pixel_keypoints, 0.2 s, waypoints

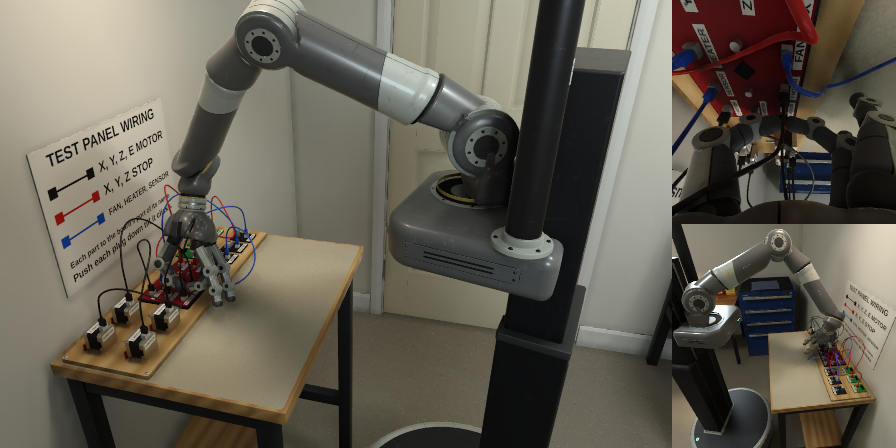R -331 143 1168, -10 99 6, 96 11 -25, 4, tips 0 -15 159, 30 94 177, 0 12 161, -30 94 177. Base. Camera 694, -1 -89 -45

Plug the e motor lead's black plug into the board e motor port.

R355518504348598503354600505t500520486i500500500m500470478r500500500 B500500500
